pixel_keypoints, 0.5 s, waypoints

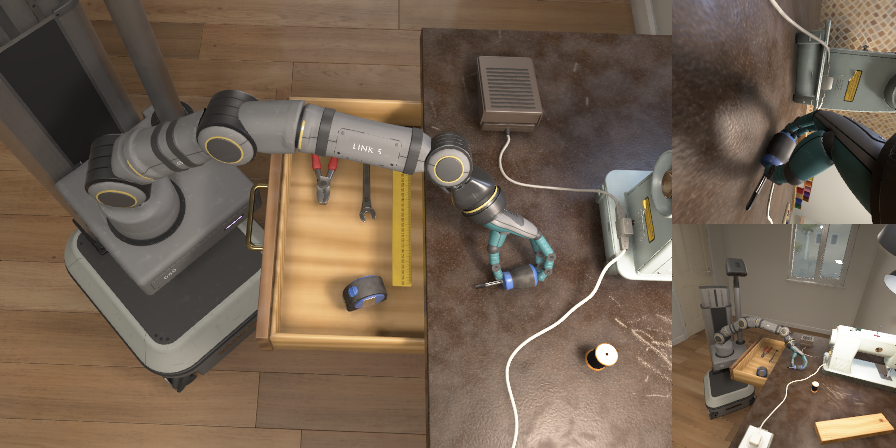R 271 73 986, 4 92 39, 100 -4 -1, 48, tips 12 17 104, 18 78 106, 3 78 105. Camera 1087, 0 -38 -92

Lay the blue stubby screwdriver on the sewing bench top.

R681462501646574501704570501t501484500i500509499m500510500
